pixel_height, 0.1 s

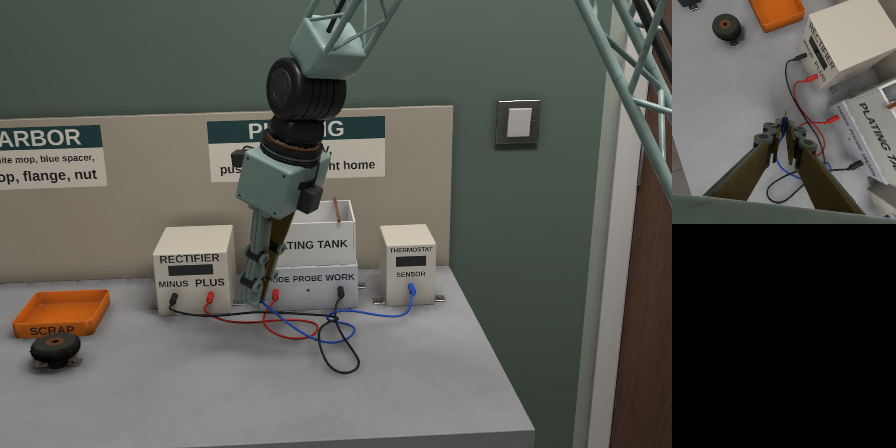R -138 478 1111, -28 95 15, 48 0 88, 10. Base. Camera 584, -1 32 95, 100 2 0

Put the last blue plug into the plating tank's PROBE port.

R264284107500520500490 B500500500
